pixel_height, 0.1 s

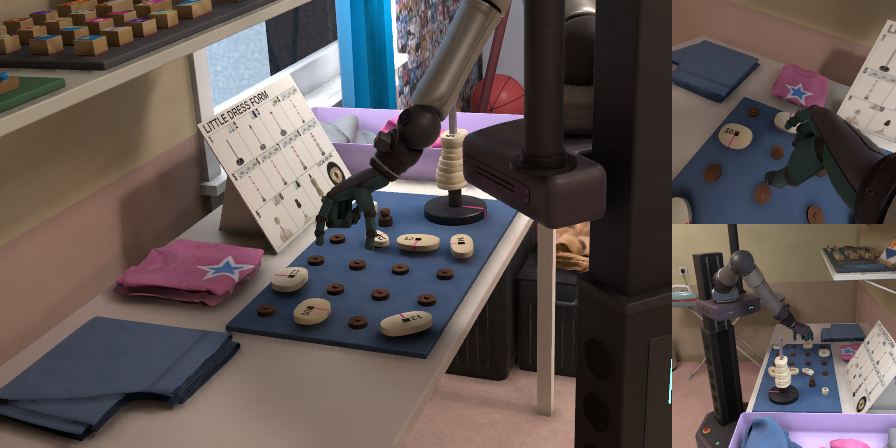R -33 669 1584, -15 91 -38, -92 1 38, 53, tips 15 0 124, 15 93 125, 6 44 74, -10 40 66, -22 39 59. Base. Camera 783, -3 37 93, 100 7 0

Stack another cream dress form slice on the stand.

R324271080500499501500t500499500i500500500m500500500r500500500l501500500
